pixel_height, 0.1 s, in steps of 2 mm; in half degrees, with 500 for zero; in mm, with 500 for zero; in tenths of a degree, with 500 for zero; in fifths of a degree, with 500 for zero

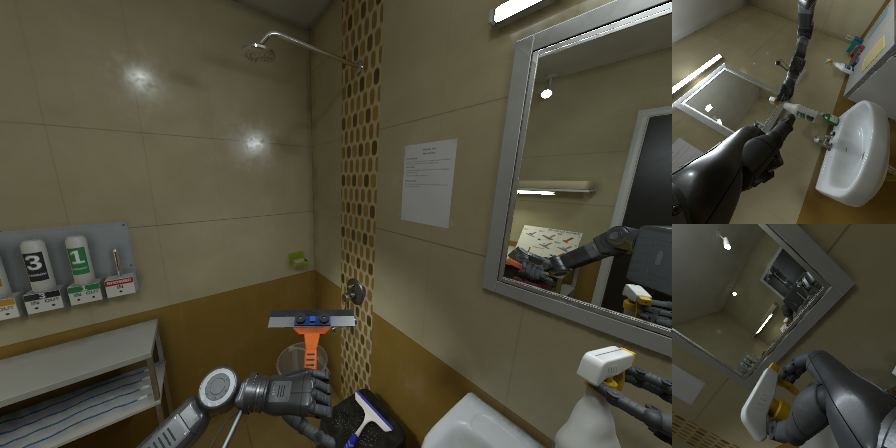R 446 315 299, -29 0 96, 96 0 29, 56, tips 13 9 124, 23 79 126, 5 81 126, -10 43 56, -22 42 51. L -14 475 375, 69 66 30, -72 62 31, 0, tips 69 -93 79, 22 -43 72, 5 -38 68, -11 -38 68, -29 -47 77. Base. Head 18 11. Camera 1543, 0 20 98, 100 0 0

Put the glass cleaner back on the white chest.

R617379615500500501485t508517499i500495500m500491498r500500500l500500500 L328412534501500500500t496497500i501500496m500498494r500499496l500500498
